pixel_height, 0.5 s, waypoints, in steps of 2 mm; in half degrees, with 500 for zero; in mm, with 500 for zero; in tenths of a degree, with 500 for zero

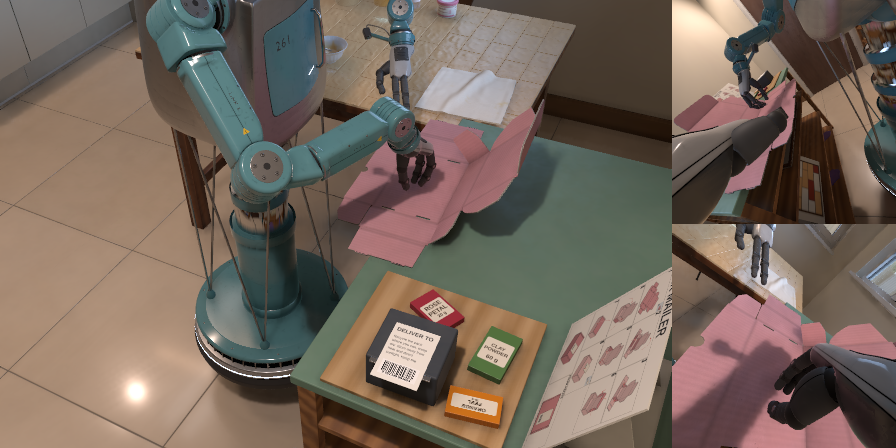R 139 938 1190, -7 100 -7, 72 10 68, 19, tips 15 32 123, 21 63 125, 5 68 125. L 132 952 1534, 1 99 -14, -4 14 99, 43, tips 58 -92 69, 27 -144 97, 4 -156 99. Base. Camera 1780, -2 66 75, 100 2 0

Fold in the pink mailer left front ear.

R423177423497477504503t500496501i500502501m499498500 L365124392485487499499t498500500i500500500m500499499 B500500500
